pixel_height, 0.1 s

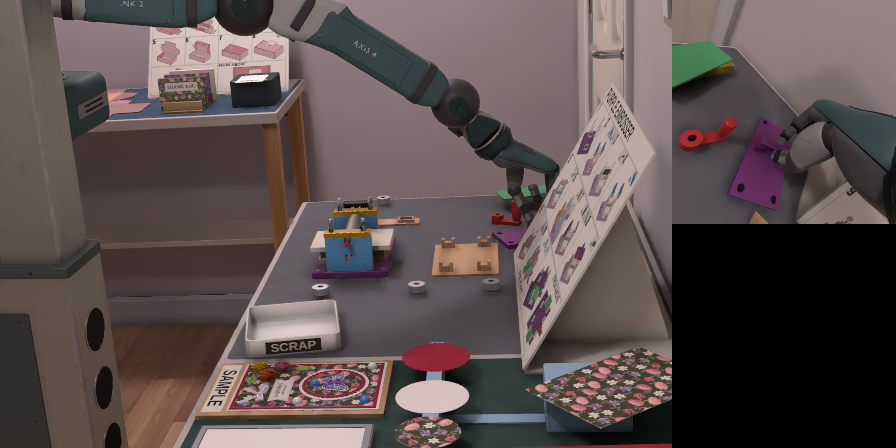R 283 551 1734, 6 100 3, 100 -6 4, 0, tips 14 36 124, 18 58 125, 6 44 70. Base. Camera 591, -2 30 95, 100 8 0

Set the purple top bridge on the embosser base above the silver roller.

R536214040t503519492i501481492m500500498 B500500500
